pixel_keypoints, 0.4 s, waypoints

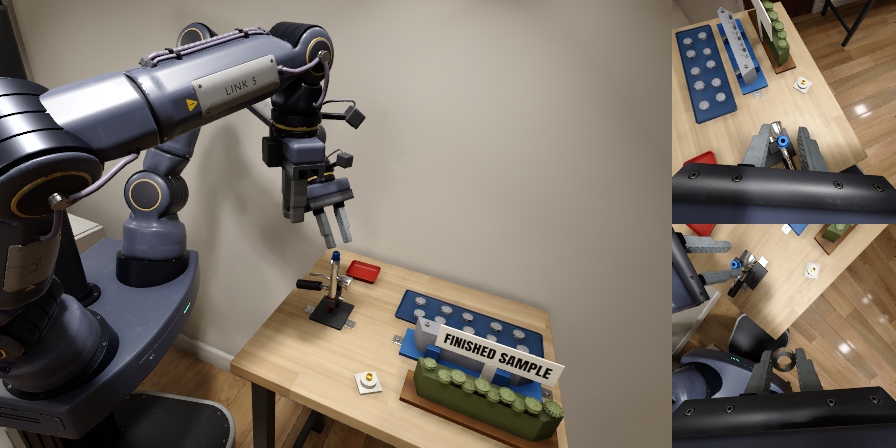R -67 -23 577, -9 87 48, 42 47 -78, 27. L 5 32 762, 30 95 2, -77 25 -59, 33. Base. Camera 606, 9 -87 -48

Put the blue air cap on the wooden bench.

R459364500455472483458481519 L483443505491530505510520505 B500500500
